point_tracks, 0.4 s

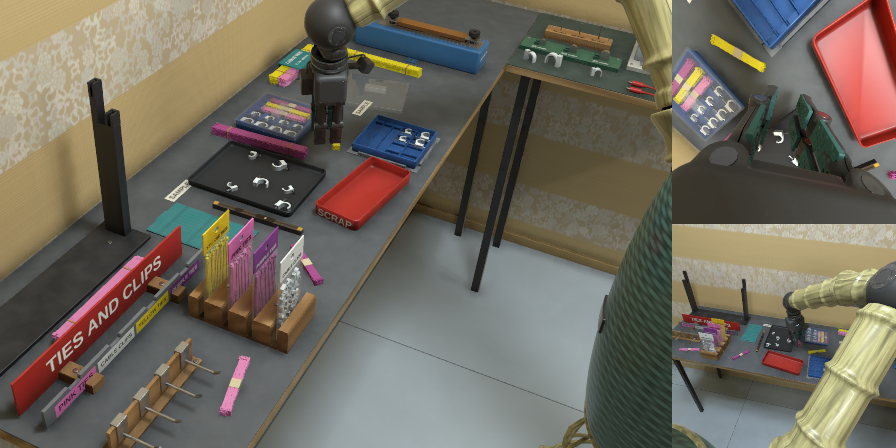R -18 -177 1483, -4 66 75, 14 75 -65, 27. Base. Camera 841, 8 -79 -60
0: (327.4, 75.5, 1.393)
1: (323.6, 119.0, 1.498)
2: (327.0, 135.8, 1.468)
base: (0.000, 0.000, 0.000)

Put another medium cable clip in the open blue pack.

0: (260.7, 86.0, 1.348)
1: (264.4, 132.3, 1.451)
2: (274.2, 147.4, 1.421)
